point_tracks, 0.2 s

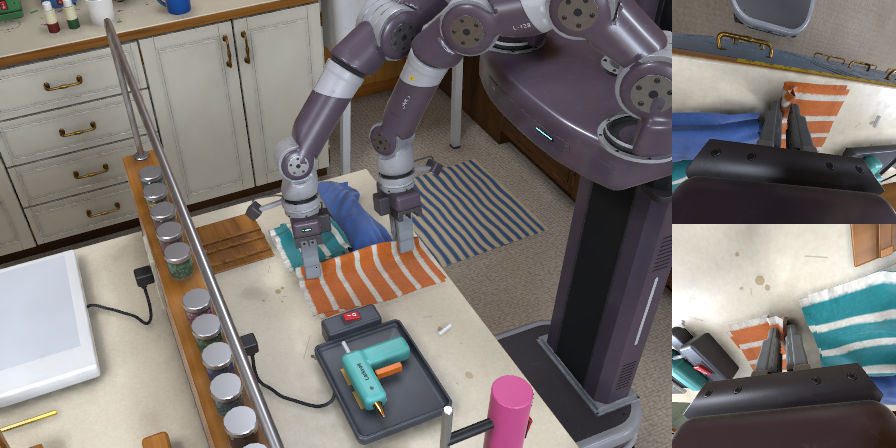R -45 84 1389, 12 88 46, -15 -44 88, 12. L 130 37 1433, 13 88 46, 36 39 -85, 13. Base. Camera 1780, -4 -76 -64
0: (301.8, 210.9, 1.334)
1: (312.2, 272.0, 1.375)
2: (310.1, 263.5, 1.403)
10: (396.5, 186.1, 1.377)
11: (405.9, 245.6, 1.419)
12: (398.6, 238.6, 1.447)
base: (0.000, 0.000, 0.000)

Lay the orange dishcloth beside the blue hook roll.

0: (301.4, 211.0, 1.333)
1: (312.4, 272.7, 1.372)
2: (309.9, 262.4, 1.406)
10: (396.7, 186.2, 1.377)
11: (406.8, 246.4, 1.416)
12: (398.1, 238.1, 1.449)
